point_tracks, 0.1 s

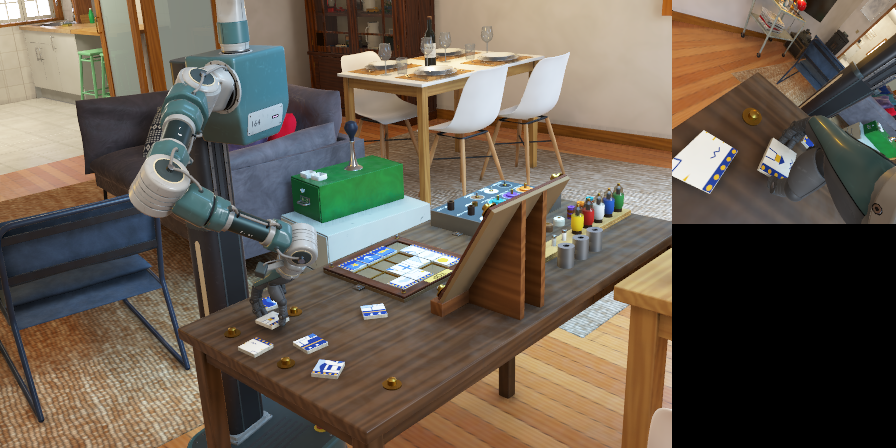R -147 211 1774, 7 94 35, -73 -19 66, 50, tips 15 14 124, 24 79 125, 6 79 125, -10 40 59, -21 40 53. Base. Camera 1605, -7 -94 -34
0: (265.4, 267.4, 1.733)
1: (281.2, 319.8, 1.751)
2: (260.4, 311.5, 1.797)
3: (0.015, 0.014, 0.124)
4: (0.024, 0.079, 0.125)
5: (0.006, 0.079, 0.125)
6: (-0.010, 0.040, 0.059)
7: (-0.021, 0.040, 0.053)
base: (0.000, 0.000, 0.000)

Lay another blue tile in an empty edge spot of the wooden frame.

0: (276.9, 250.8, 1.741)
1: (288.5, 303.1, 1.761)
2: (275.0, 295.6, 1.804)
3: (0.016, 0.029, 0.122)
4: (0.023, 0.072, 0.124)
5: (0.006, 0.072, 0.124)
6: (-0.010, 0.041, 0.057)
7: (-0.021, 0.041, 0.052)
